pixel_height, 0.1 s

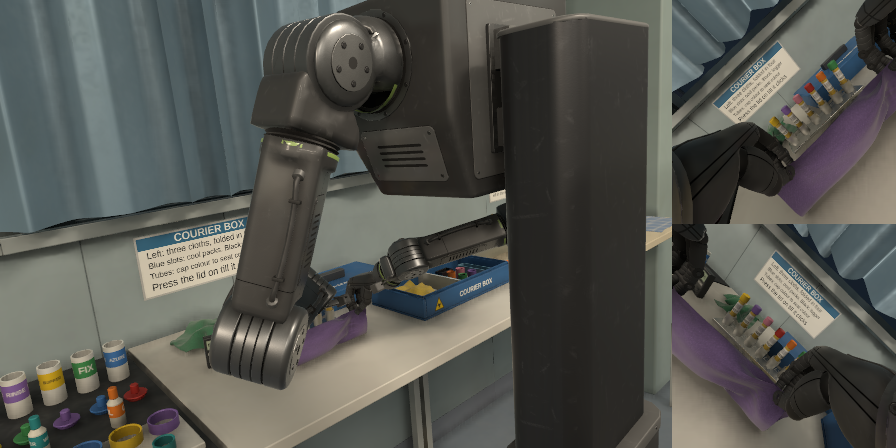R 6 406 1069, -23 95 23, -67 -32 67, 0, tips 14 37 102, 17 50 105, 4 49 105, -11 45 102, -23 47 92. L -139 405 945, -16 95 27, 52 31 -80, 0, tips 14 -38 101, 18 -50 105, 3 -48 104, -10 -44 102, -24 -46 92. Base. Camera 473, -2 19 98, 99 10 0

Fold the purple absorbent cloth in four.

R363319049503500502500t501513494i500489496m500496498r500501500l500500500 L294349049503500502500t501489495i499510497m500503499r500500500l500500500 B500500500
